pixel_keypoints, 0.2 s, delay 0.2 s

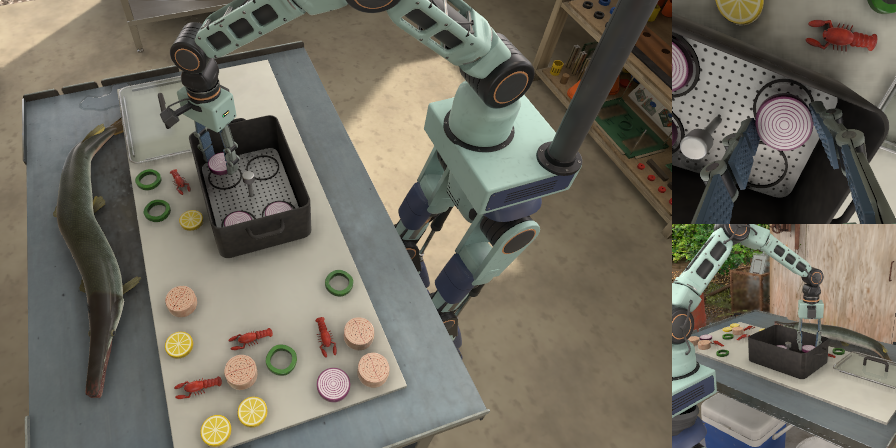R -253 -143 1176, -1 59 81, -83 -46 33, 56. Base. Camera 957, 1 -59 -81

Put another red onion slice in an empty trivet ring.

R377360529402431525372406528 B500500500
